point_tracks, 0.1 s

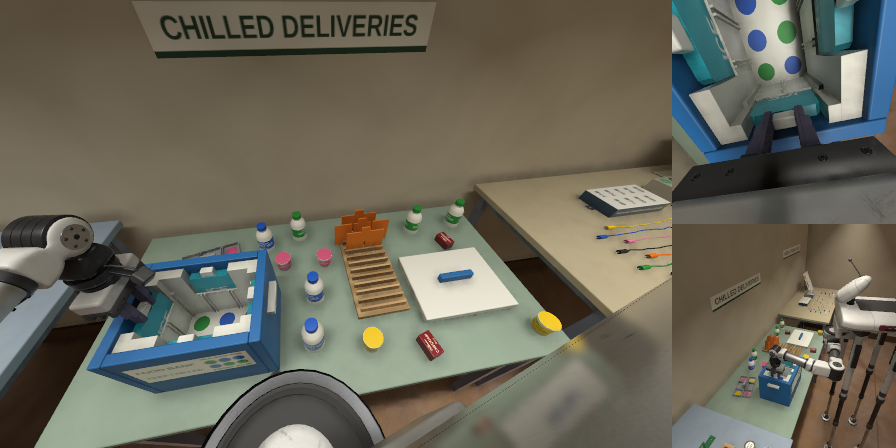R -412 182 480, 1 73 69, 16 68 -72, 30. Base. Camera 660, 0 -72 -70
0: (102.0, 276.6, 0.397)
1: (147.6, 297.5, 0.497)
2: (136.9, 319.6, 0.462)
base: (0.000, 0.000, 0.000)

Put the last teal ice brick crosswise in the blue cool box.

0: (102.2, 276.5, 0.397)
1: (149.0, 294.8, 0.502)
2: (135.5, 322.6, 0.457)
